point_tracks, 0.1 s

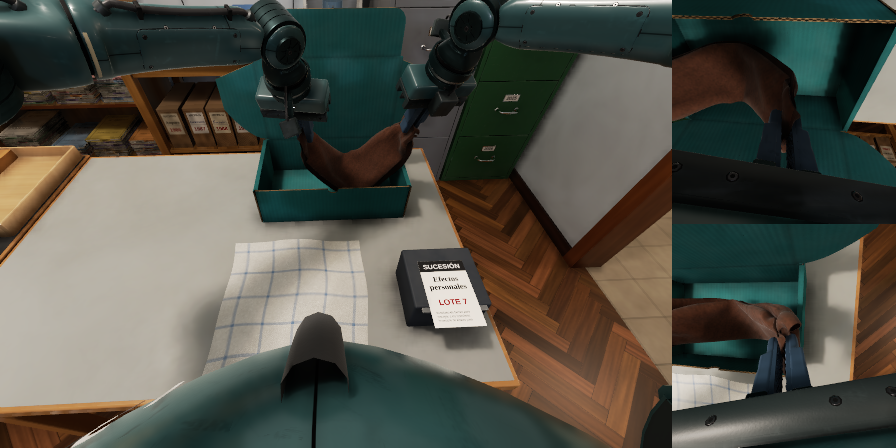R 141 -190 561, -20 33 92, 95 -16 27, 6. L -60 -174 570, 8 31 95, -98 -12 13, 7. Base. Head -3 49. Camera 491, 0 -66 -75
0: (442.6, 73.4, 0.450)
1: (402.7, 124.1, 0.558)
2: (414.6, 123.2, 0.564)
10: (290.1, 87.2, 0.456)
11: (297.3, 133.0, 0.572)
12: (310.9, 134.2, 0.568)
base: (0.000, 0.000, 0.000)
head: (-0.050, 0.849)

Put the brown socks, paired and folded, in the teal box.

0: (437.7, 90.7, 0.479)
1: (398.7, 134.8, 0.586)
2: (409.1, 134.0, 0.593)
10: (292.4, 105.5, 0.488)
11: (299.2, 144.8, 0.604)
12: (311.4, 146.1, 0.601)
